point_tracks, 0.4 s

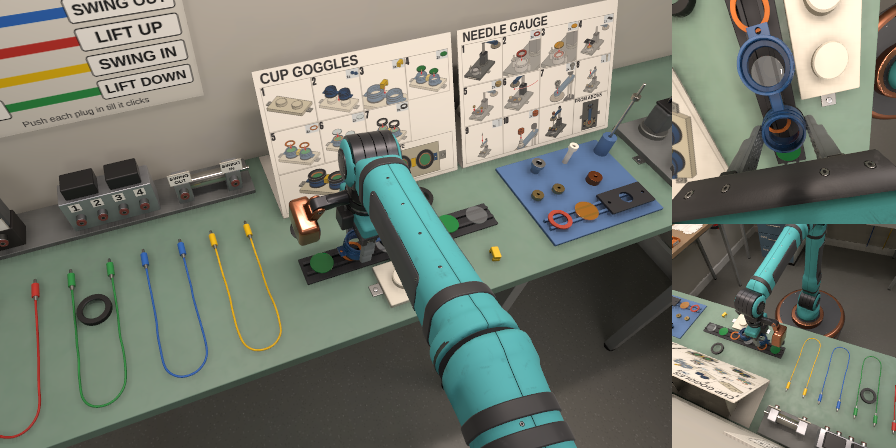R 43 35 922, -4 60 80, 37 75 -54, 57. Camera 821, 3 -60 -80
0: (363.0, 201.4, 0.826)
1: (349.8, 226.1, 0.943)
2: (365.7, 257.4, 0.901)

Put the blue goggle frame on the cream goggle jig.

0: (411.9, 222.2, 0.803)
1: (393.8, 246.9, 0.917)
2: (409.7, 275.7, 0.881)
